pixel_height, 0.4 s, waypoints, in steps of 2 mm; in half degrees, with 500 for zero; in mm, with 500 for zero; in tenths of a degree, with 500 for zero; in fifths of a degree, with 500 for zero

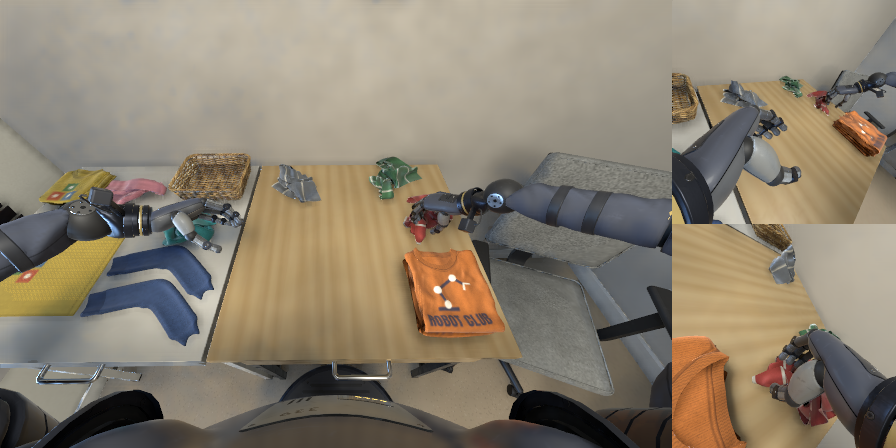R 260 540 417, -3 100 4, -72 -5 69, 40, tips 15 19 124, 21 74 125, 4 74 125, -13 75 122, -28 77 109. L -240 416 299, 77 58 -27, -33 0 -94, 62, tips 15 -8 124, 21 -85 125, 4 -85 125, -12 -86 122, -28 -88 109. Base. Head 0 52. Camera 1408, 0 79 61, 100 0 0

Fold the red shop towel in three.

R423228427497444496500t500500500i500500500m500500500r500499500l500499500 L226232496500500500501t500500500i500500500m500500500r500500500l500500500 E499500
